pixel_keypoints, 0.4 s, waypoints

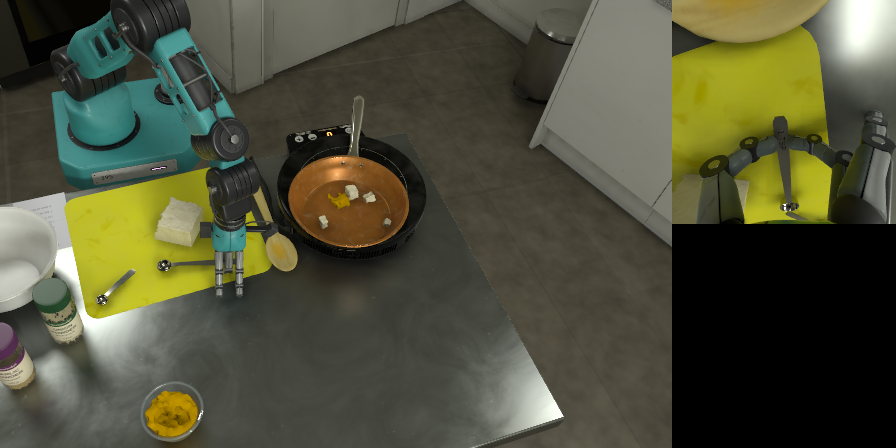R -221 79 1325, -17 68 71, 19 73 -66, 7, tips 0 -13 107, 19 80 114, 0 9 109, -19 80 113. Camera 2001, 9 -62 -78

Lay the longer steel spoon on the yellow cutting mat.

R393491493389547492390559495t500503499i500498502m500496498r500496503
